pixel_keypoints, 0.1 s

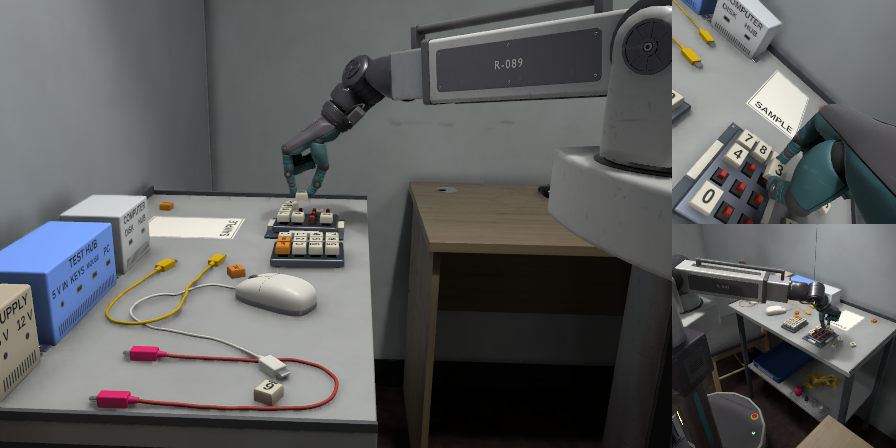R -63 -64 1147, -3 96 29, -100 -4 3, 0, tips 15 33 122, 16 63 122, 7 32 71, -8 28 65, -17 31 57. Base. Camera 350, 2 -96 -29

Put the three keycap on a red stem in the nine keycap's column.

R477360508483456507472455507t502517494i502484495m500500500r500500499l501500501 B500500500
